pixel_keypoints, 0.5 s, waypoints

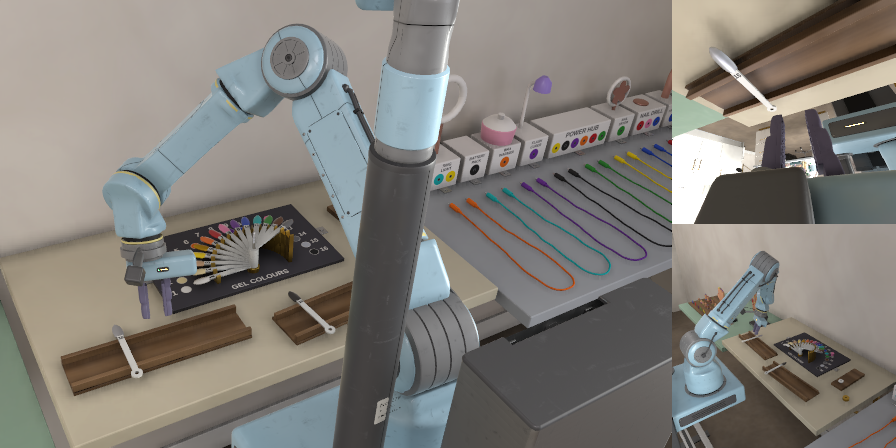R -296 136 1168, 4 97 23, 95 -11 30, 22. Base. Camera 1679, 8 -83 -56

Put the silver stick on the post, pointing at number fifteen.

R277582473277697472303685478 B500500500
